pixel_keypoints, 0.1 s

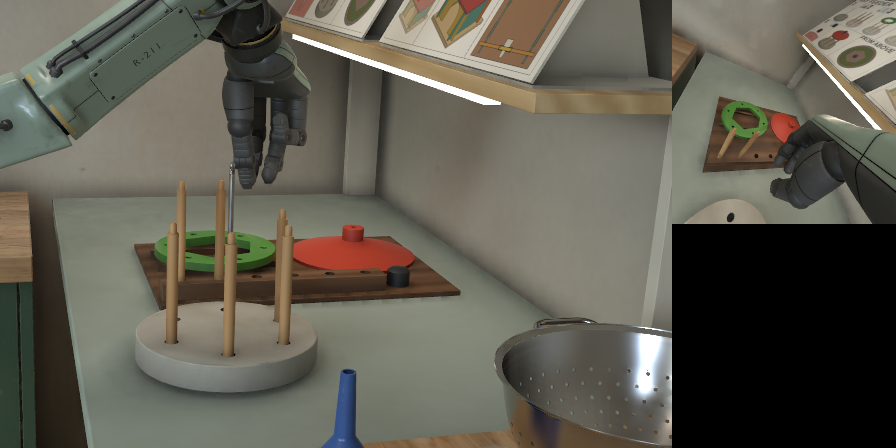R -95 -64 1188, -6 97 25, 31 -22 93, 18, tips 20 38 149, 31 75 150, 8 75 150, -13 48 79. Base. Camera 436, 5 -97 -25

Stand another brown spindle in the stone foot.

R403257535394410537405402532t500500500i500500500m500500500r500500500 B500500500
